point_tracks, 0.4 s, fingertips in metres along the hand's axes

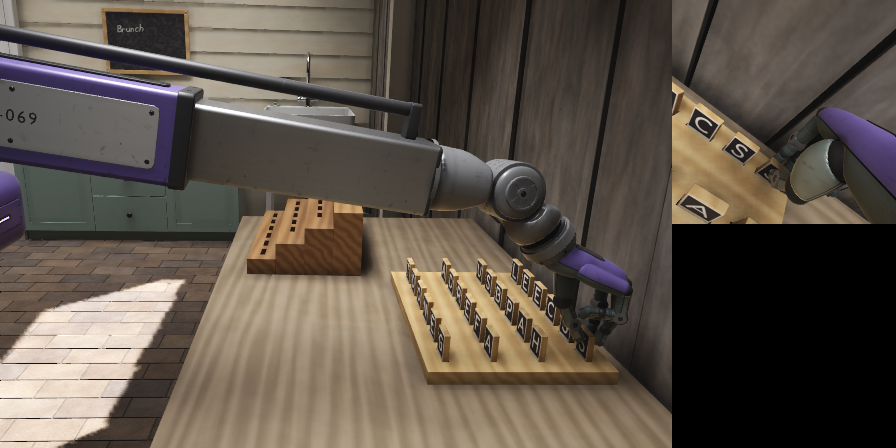R 323 138 711, 8 95 29, 100 -8 1, 4, tips 15 38 123, 21 58 122, 3 57 124, -9 31 78, -18 32 70. Base. Camera 382, 3 -96 -29
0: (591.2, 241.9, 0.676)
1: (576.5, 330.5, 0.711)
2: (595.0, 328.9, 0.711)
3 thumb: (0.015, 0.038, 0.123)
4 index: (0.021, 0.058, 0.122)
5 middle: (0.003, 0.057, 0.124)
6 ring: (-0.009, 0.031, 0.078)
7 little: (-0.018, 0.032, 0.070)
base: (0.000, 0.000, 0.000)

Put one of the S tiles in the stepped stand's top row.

0: (590.6, 213.3, 0.671)
1: (577.4, 303.8, 0.706)
2: (592.9, 302.4, 0.706)
3 thumb: (0.015, 0.045, 0.120)
4 index: (0.021, 0.054, 0.121)
5 middle: (0.004, 0.050, 0.121)
6 ring: (-0.009, 0.031, 0.077)
7 little: (-0.018, 0.033, 0.071)
